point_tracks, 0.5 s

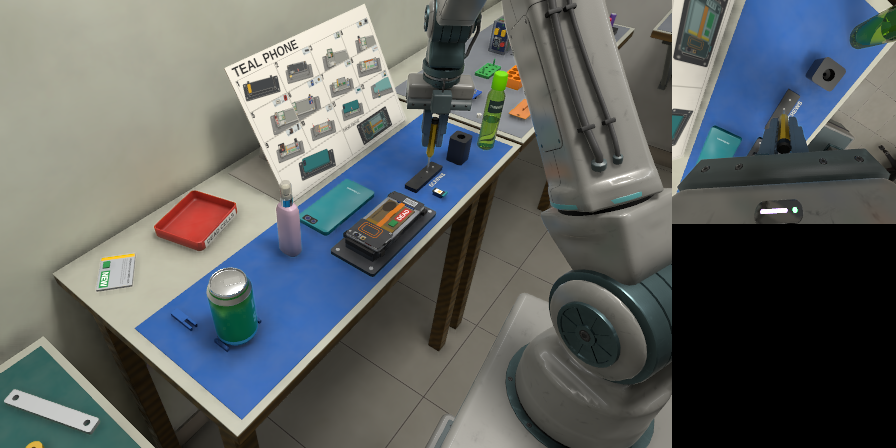R 181 -160 982, -1 75 66, 100 4 -3, 14. Base. Camera 1359, 0 -75 -67
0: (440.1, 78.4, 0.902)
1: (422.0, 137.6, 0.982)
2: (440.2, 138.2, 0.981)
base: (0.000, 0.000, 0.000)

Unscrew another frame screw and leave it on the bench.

0: (455.3, 71.3, 0.938)
1: (431.9, 133.4, 0.994)
2: (442.1, 135.3, 0.996)
